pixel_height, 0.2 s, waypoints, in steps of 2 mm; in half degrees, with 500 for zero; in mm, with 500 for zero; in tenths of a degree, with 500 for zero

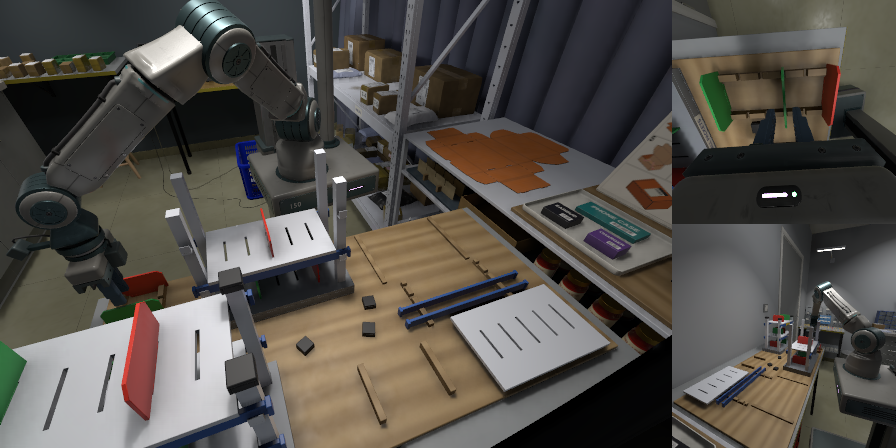R -435 484 387, 1 100 0, -36 0 93, 24. Base. Camera 1420, -1 63 78, 100 1 0

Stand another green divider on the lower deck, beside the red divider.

R121297461500503501500 B500500500
